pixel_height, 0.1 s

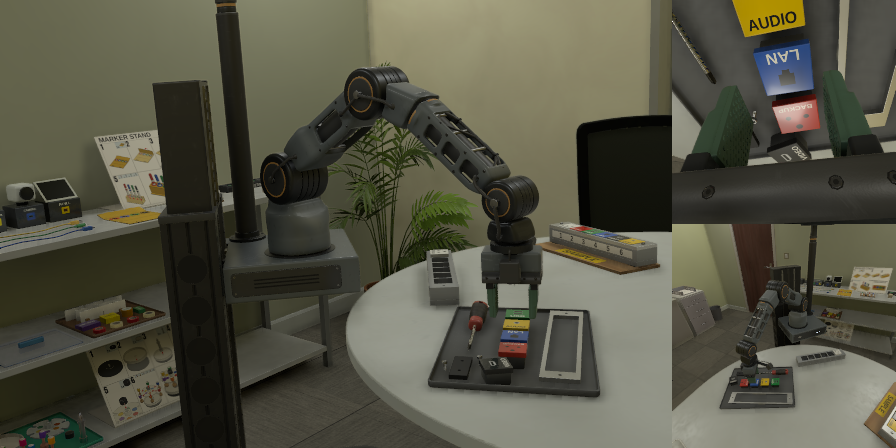R 274 401 1170, 1 100 1, 95 -1 -32, 53. Base. Camera 483, -1 20 98, 100 7 0

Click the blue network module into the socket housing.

R513308080499500500500 B500500500
